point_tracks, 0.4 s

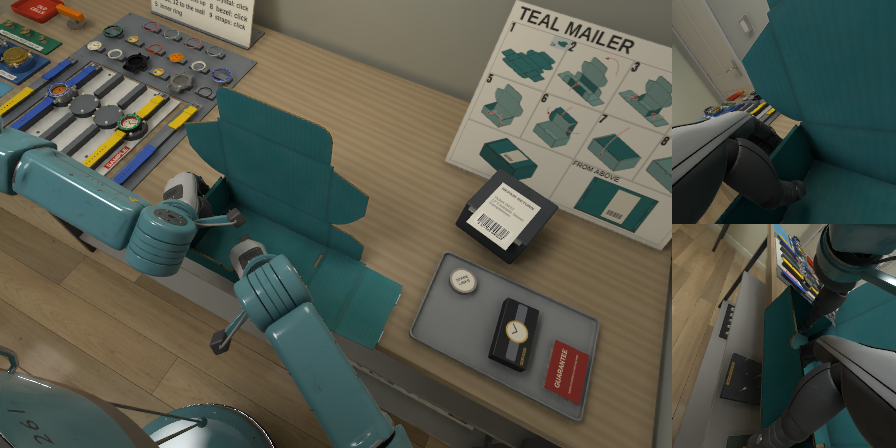R -122 97 680, 7 46 88, -50 -75 43, 96, tips 16 -8 123, 21 106 124, 4 107 125. L -218 -27 721, 16 24 96, 47 83 -29, 31, tips 15 -24 124, 21 -70 125, 4 -70 125. Base. Camera 652, 4 -52 -86
0: (241.0, 252.8, 0.574)
1: (276.3, 311.4, 0.655)
2: (246.3, 254.2, 0.705)
3: (0.016, -0.008, 0.123)
4: (0.021, 0.106, 0.124)
5: (0.004, 0.107, 0.125)
10: (173.1, 185.0, 0.607)
11: (215.7, 219.6, 0.714)
12: (204.5, 195.6, 0.729)
13: (0.015, -0.024, 0.124)
14: (0.021, -0.070, 0.125)
15: (0.004, -0.070, 0.125)
base: (0.000, 0.000, 0.000)

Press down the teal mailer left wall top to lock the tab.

0: (242.8, 254.9, 0.589)
1: (278.4, 315.9, 0.662)
2: (249.0, 261.4, 0.719)
3: (0.016, -0.007, 0.123)
5: (0.005, 0.105, 0.128)
10: (172.7, 182.2, 0.603)
11: (215.6, 217.6, 0.710)
12: (204.3, 193.3, 0.725)
13: (0.016, -0.023, 0.124)
